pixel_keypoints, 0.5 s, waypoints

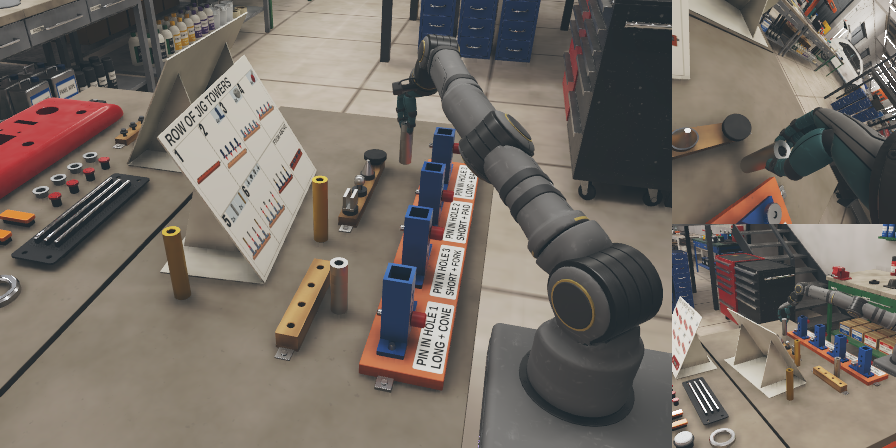R 154 -215 1295, 1 84 54, -25 -52 81, 20, tips 12 21 104, 18 54 105, 3 54 105. Base. Camera 1521, 0 -84 -54

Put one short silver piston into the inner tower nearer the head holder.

R590214357590311371580306359t502524492i499484494m501492497 B500500500
